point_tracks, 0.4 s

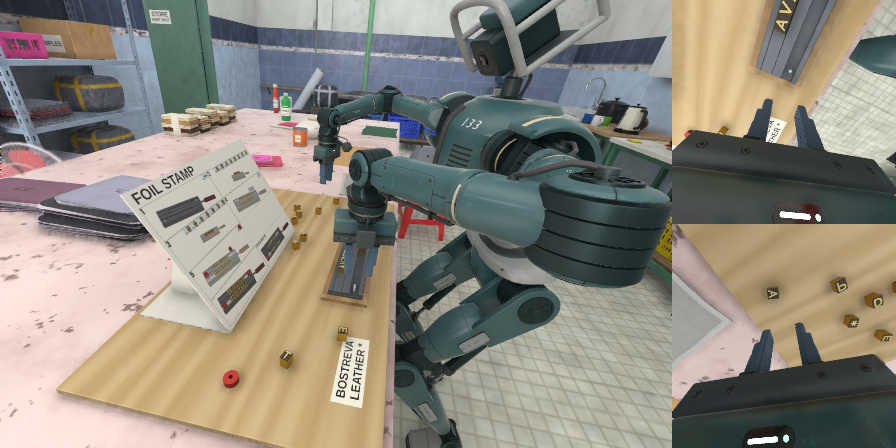R -36 -161 1076, -6 87 48, -47 40 -79, 32. L 45 89 600, -7 87 49, 100 6 3, 32. Base. Camera 480, 6 -87 -48
0: (326.7, 144.3, 1.018)
1: (328.6, 175.9, 1.096)
2: (321.4, 180.1, 1.055)
10: (364.8, 214.3, 0.541)
11: (370.7, 268.4, 0.601)
12: (344.6, 266.9, 0.599)
base: (0.000, 0.000, 0.000)

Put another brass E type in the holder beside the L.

0: (326.8, 144.4, 1.018)
1: (328.6, 176.0, 1.096)
2: (321.4, 180.2, 1.055)
10: (364.7, 214.3, 0.541)
11: (370.6, 268.5, 0.601)
12: (344.6, 266.9, 0.599)
base: (-0.005, -0.018, 0.085)
